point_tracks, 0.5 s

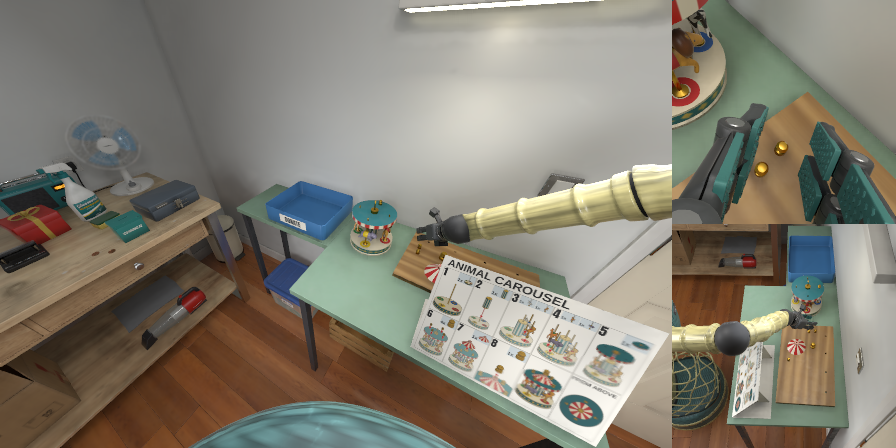R 357 40 885, -2 11 99, 100 -3 3, 38. Camera 712, 0 -78 -62
0: (440.1, 230.9, 0.766)
1: (417.9, 233.4, 0.884)
2: (432.5, 232.9, 0.886)

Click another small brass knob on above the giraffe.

0: (436.5, 238.9, 0.809)
1: (416.5, 240.1, 0.928)
2: (430.5, 240.0, 0.928)
